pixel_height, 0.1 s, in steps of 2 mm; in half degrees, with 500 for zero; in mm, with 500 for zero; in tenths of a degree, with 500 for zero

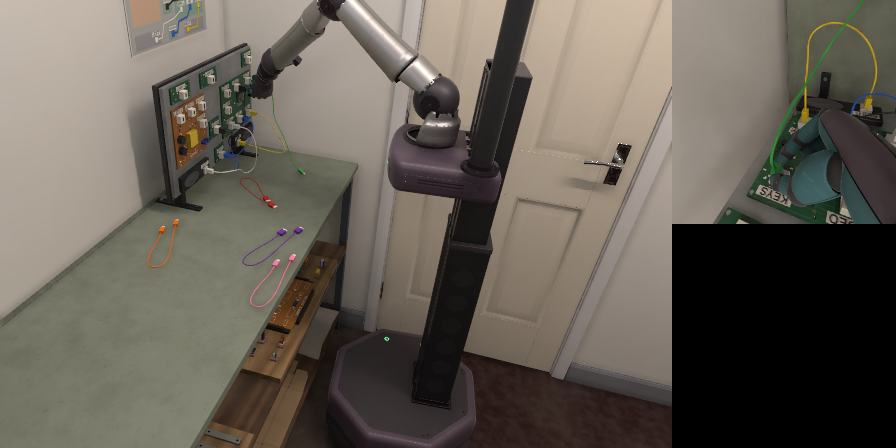R -247 528 1748, -54 6 84, 15 99 3, 1, tips 13 34 125, 17 56 125, 7 45 62, -10 43 55, -22 42 51. Base. Camera 1667, 4 53 85, 100 -7 0

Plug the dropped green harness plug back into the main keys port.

R255081569500499500499t502529488i504475488m500500501r500500501l500500500 B500500500
